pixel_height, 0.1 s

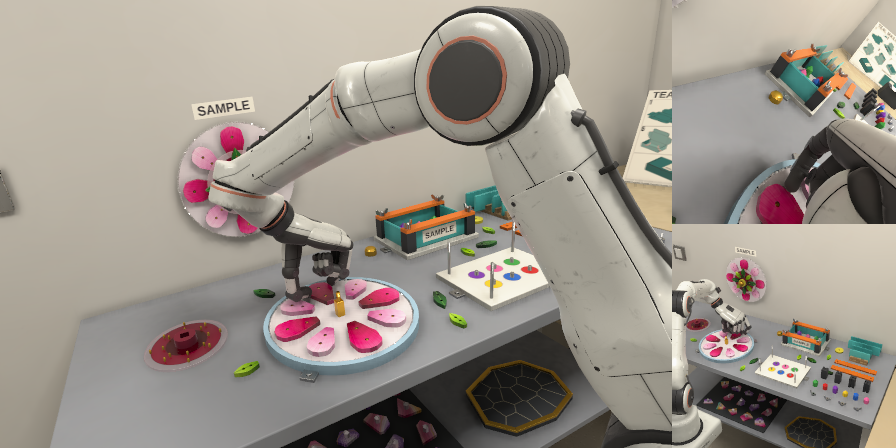R -74 406 721, 0 100 0, 79 0 62, 24, tips 23 35 155, 24 97 156, 9 64 89, -15 61 79, -31 59 72. Base. Camera 426, -4 34 94, 99 11 0

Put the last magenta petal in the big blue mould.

R320291020500500500485t500504499i500496499m500500500r500501500l501500500 B500500500
